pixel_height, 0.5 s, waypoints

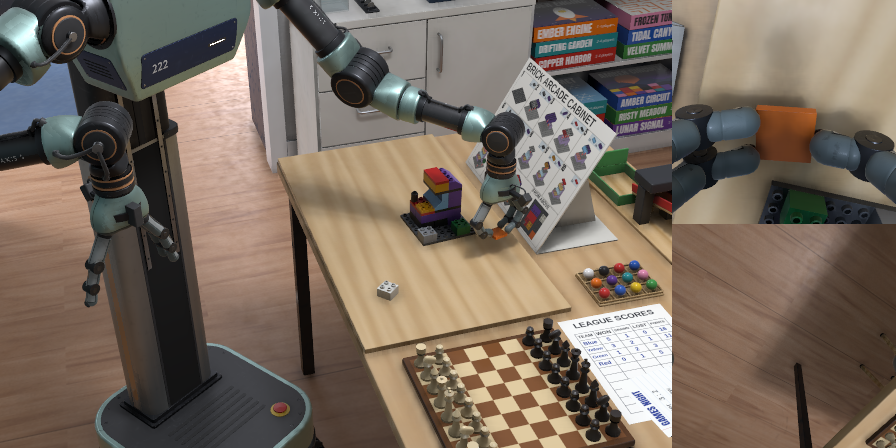R -336 782 1101, 0 100 0, 64 0 77, 126, tips 0 -75 146, 12 74 147, -12 74 147. L 302 1052 1585, 1 100 1, -85 1 -53, 25, tips 0 22 129, 12 -20 131, -12 -20 131. Base. Camera 1107, -2 54 84, 100 3 0

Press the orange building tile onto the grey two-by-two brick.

R130272325500500500500i500500500m500500500 L450230067500516499485t500498499i500502499m500502499 B500500500
